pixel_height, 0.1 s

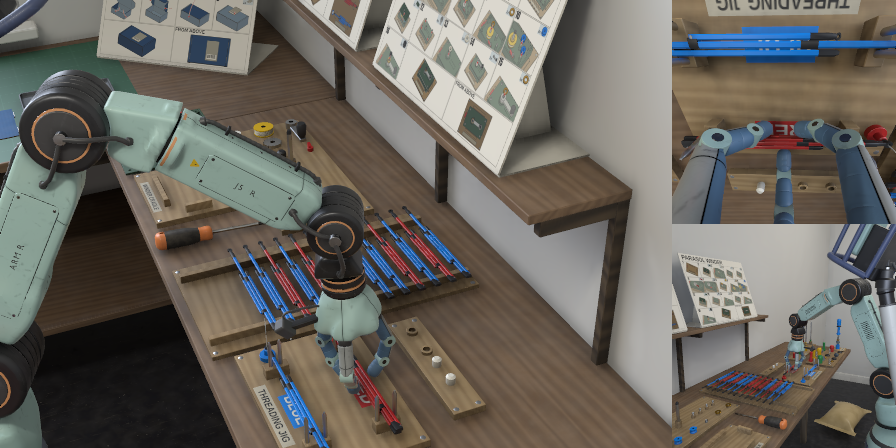R -6 918 1070, 7 100 0, 14 -1 99, 32, tips 0 -24 147, 20 11 146, -22 12 147. Base. Camera 952, -2 53 85, 100 4 0

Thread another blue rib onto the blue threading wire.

R354368041500500500499t500500500i500500500m501500500 B500500500
